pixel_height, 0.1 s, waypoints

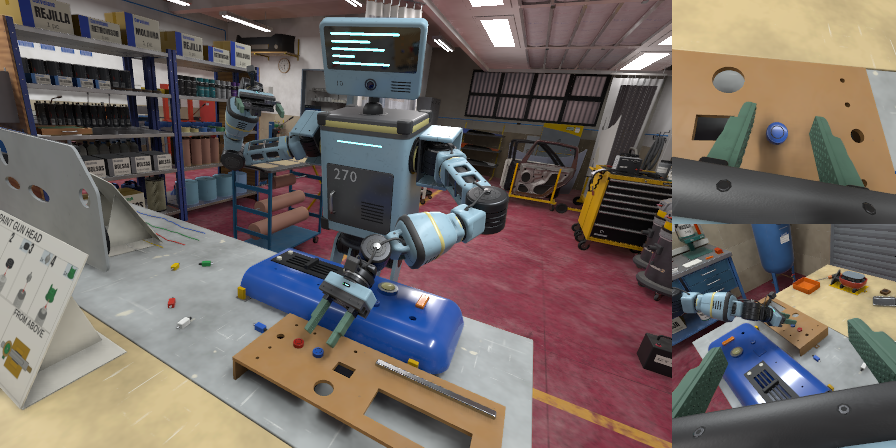R -221 27 1066, 38 29 -88, -91 -5 -41, 110. L 4 431 564, -51 62 -60, -76 0 65, 50. Base. Camera 479, 3 33 94, 100 -8 0

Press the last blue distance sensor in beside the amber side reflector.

R261110452500500500500 L320333045500500500500 B500500500
